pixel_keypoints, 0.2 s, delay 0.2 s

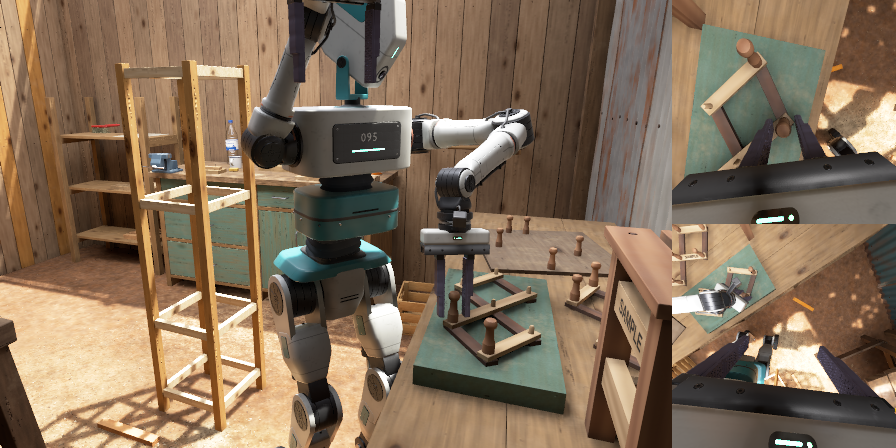R 1 -253 794, 1 96 27, -87 14 -48, 128. L 239 176 950, 1 100 10, -100 1 0, 40. Base. Camera 515, -1 -96 -27

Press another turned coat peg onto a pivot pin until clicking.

R499163500 L624486498610574497639574498 B500500500
